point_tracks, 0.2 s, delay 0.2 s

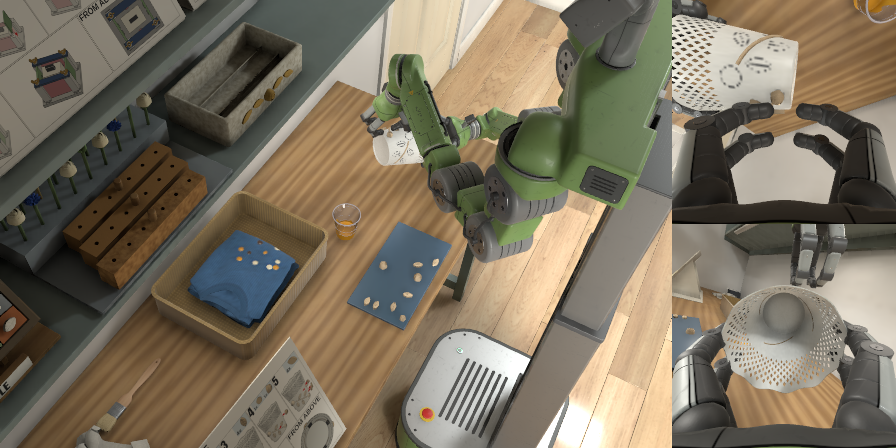R 227 -226 2029, -89 23 -40, -33 -92 21, 112, tips 18 -65 147, 18 64 147, -18 64 147, -18 -62 147. L 123 -254 1946, -15 37 92, -90 34 -28, 21, tips 19 19 131, 18 -18 130, -18 -19 130, -18 19 130. Base. Camera 1606, 3 -62 -78
0: (455.6, 131.3, 2.076)
1: (427.9, 161.5, 2.015)
2: (410.4, 117.8, 2.043)
3: (0.018, -0.065, 0.147)
4: (0.018, 0.064, 0.147)
5: (-0.018, 0.064, 0.147)
6: (-0.018, -0.062, 0.147)
10: (392.8, 100.8, 1.836)
11: (375.6, 127.3, 1.940)
12: (389.5, 122.6, 1.952)
13: (0.019, 0.019, 0.131)
14: (0.018, -0.018, 0.130)
15: (-0.018, -0.019, 0.130)
16: (-0.018, 0.019, 0.130)
base: (0.000, 0.000, 0.000)

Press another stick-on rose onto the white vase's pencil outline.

0: (455.6, 131.3, 2.075)
1: (427.3, 158.6, 2.012)
2: (410.8, 120.8, 2.042)
3: (0.017, -0.036, 0.150)
4: (0.020, 0.024, 0.148)
5: (-0.016, 0.023, 0.148)
6: (-0.016, -0.025, 0.148)
10: (382.4, 131.1, 1.801)
11: (365.7, 156.2, 1.905)
12: (379.7, 150.4, 1.917)
13: (0.019, 0.020, 0.131)
14: (0.018, -0.018, 0.131)
15: (-0.018, -0.018, 0.130)
